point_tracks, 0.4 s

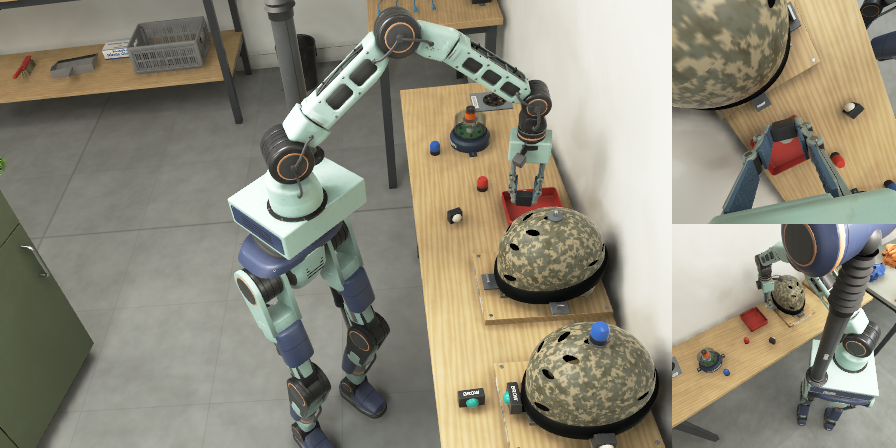R 475 -75 1665, 11 73 68, -96 -9 26, 37. Base. Camera 1290, -12 -72 -68
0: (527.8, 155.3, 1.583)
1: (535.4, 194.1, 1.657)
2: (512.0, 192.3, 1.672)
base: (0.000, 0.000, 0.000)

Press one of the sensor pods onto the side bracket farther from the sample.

0: (542.9, 165.6, 1.549)
1: (542.1, 203.4, 1.630)
2: (533.7, 204.0, 1.632)
